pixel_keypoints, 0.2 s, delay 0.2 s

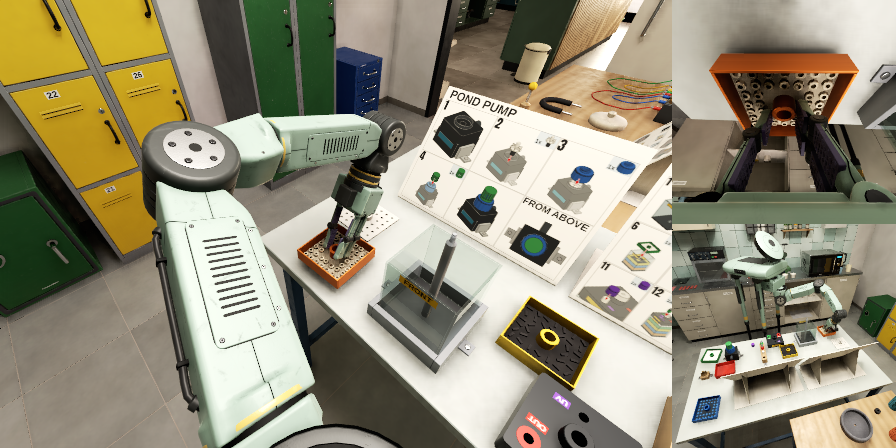R 1 45 679, -34 87 35, 72 48 -50, 29. Base. Head 0 44. Camera 556, 0 -72 -69

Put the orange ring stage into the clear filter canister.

R522392391502483373511488399
